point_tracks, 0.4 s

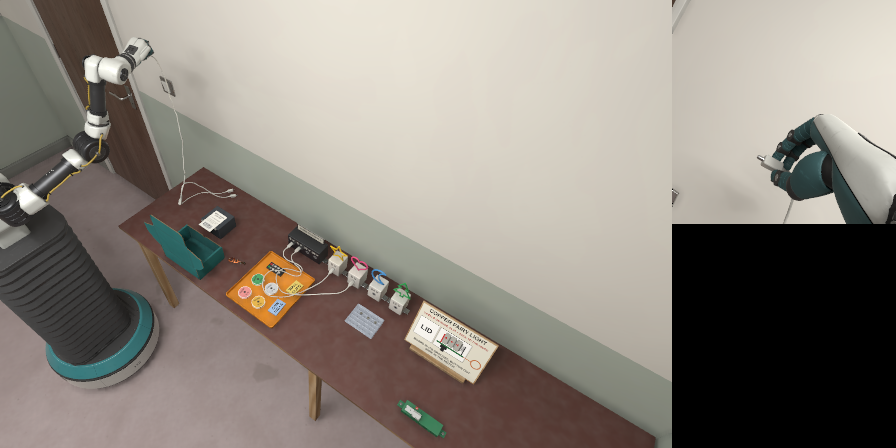R -721 -642 1572, 2 -14 99, 30 -94 -14, 6, tips 15 36 125, 24 58 126, 6 55 125, -10 43 56, -22 42 51. Base. Camera 1617, 4 -65 -76
0: (127.7, 44.1, 1.453)
1: (143.1, 56.4, 1.574)
2: (144.7, 49.6, 1.570)
3: (0.015, 0.036, 0.125)
4: (0.024, 0.058, 0.126)
5: (0.006, 0.055, 0.125)
6: (-0.010, 0.043, 0.056)
7: (-0.022, 0.042, 0.051)
base: (0.000, 0.000, 0.000)

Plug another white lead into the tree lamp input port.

0: (125.1, 28.5, 1.435)
1: (144.6, 38.4, 1.554)
2: (146.0, 33.0, 1.548)
3: (0.019, 0.064, 0.113)
4: (0.021, 0.044, 0.120)
5: (0.005, 0.044, 0.119)
7: (-0.021, 0.041, 0.052)
